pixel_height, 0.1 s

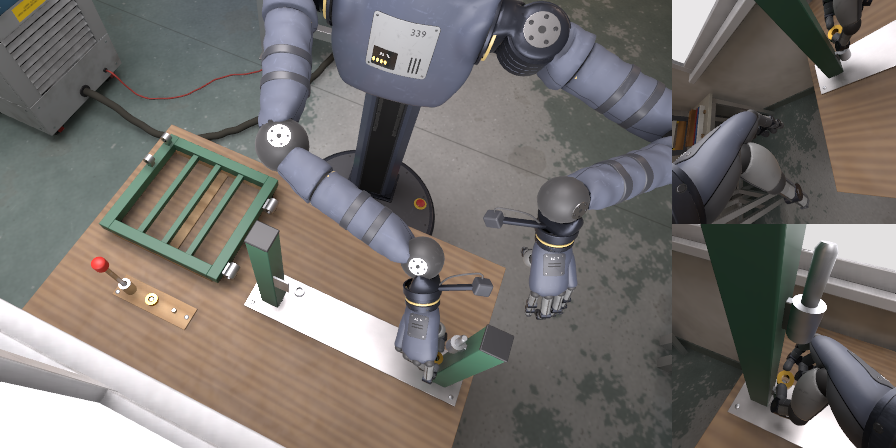R 244 851 146, 43 88 -18, -38 0 -92, 11, tips 17 28 107, 18 64 109, 6 44 66, -10 42 59, -21 41 53. L 421 794 285, 22 95 22, -3 -22 98, 96, tips 15 12 123, 21 -106 124, 4 -106 125, -13 -107 122, -28 -104 102. Base. Camera 966, 6 89 45, 100 -6 0

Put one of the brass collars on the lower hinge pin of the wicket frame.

R436360103500500500489t499502498i501495498m500501500r500500500l500500500 B500500500
